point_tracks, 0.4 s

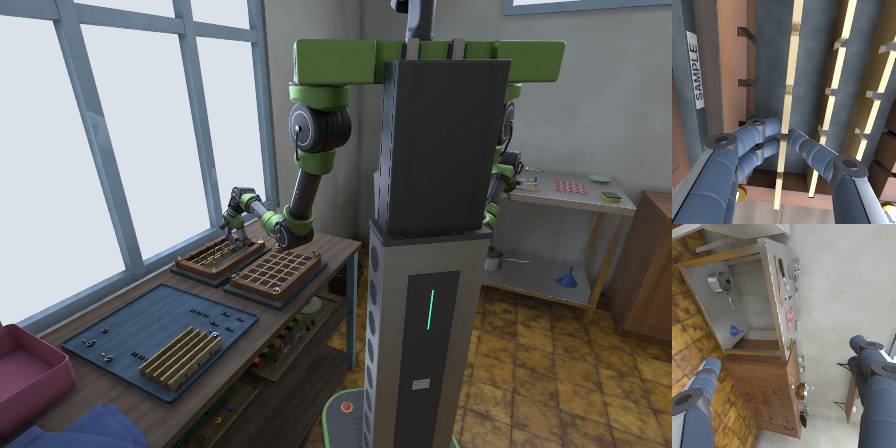R 729 -168 1402, 61 -5 79, 17 -97 -19, 126, tips 0 -75 146, 12 74 147, -12 74 147. L -413 91 1433, 3 94 35, -88 -14 45, 1, tips 0 9 145, 12 -9 147, -12 -9 146. Base. Camera 721, -1 -92 -40
0: (506.7, 180.5, 1.307)
1: (508.0, 199.4, 1.416)
2: (517.6, 164.1, 1.389)
3: (0.000, -0.075, 0.146)
4: (0.012, 0.074, 0.147)
5: (-0.012, 0.074, 0.147)
10: (232.6, 217.9, 1.391)
11: (234.7, 244.4, 1.438)
12: (238.5, 245.2, 1.429)
13: (0.000, 0.009, 0.145)
14: (0.012, -0.009, 0.147)
15: (-0.012, -0.009, 0.146)
base: (0.000, 0.000, 0.000)

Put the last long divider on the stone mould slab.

0: (506.7, 180.5, 1.307)
1: (508.0, 199.4, 1.416)
2: (517.5, 164.1, 1.389)
10: (233.3, 222.0, 1.399)
11: (235.4, 248.3, 1.445)
12: (239.0, 249.1, 1.436)
13: (0.000, 0.002, 0.142)
14: (0.012, -0.002, 0.144)
15: (-0.012, -0.002, 0.143)
